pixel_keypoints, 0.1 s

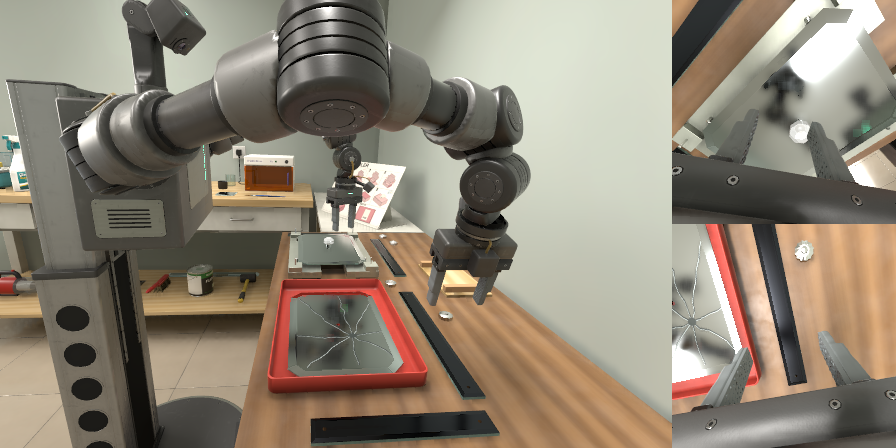R 203 122 530, -6 87 50, 99 1 11, 72. L 23 5 994, -4 97 26, -76 14 -64, 54. Base. Camera 366, 4 -97 -26

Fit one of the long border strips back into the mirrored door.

R638517500 L515444499509504491518496507 B500500500
